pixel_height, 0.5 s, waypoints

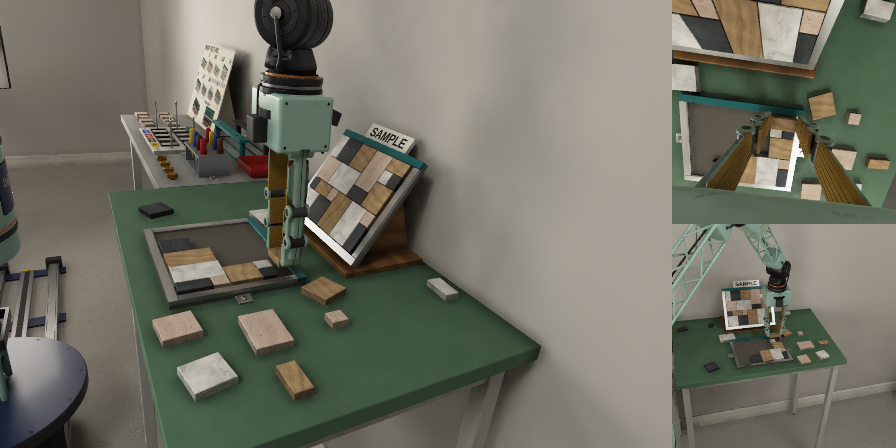R -57 324 683, 0 100 0, 47 0 -88, 50. Base. Camera 384, 3 38 92, 100 -8 0

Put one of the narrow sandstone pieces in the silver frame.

R284243057500500500496 B500500500
